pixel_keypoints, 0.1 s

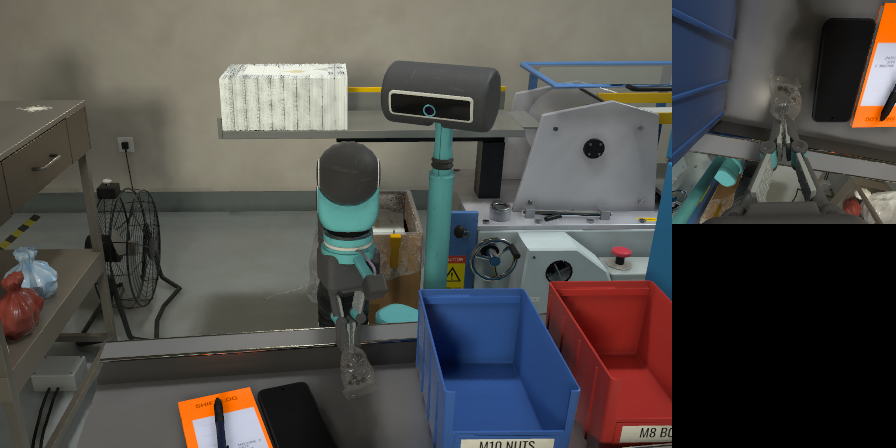R 16 155 905, 0 94 35, -93 13 -34, 2. Camera 576, 0 -92 -39

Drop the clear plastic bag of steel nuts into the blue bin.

R511540499520661497502665496
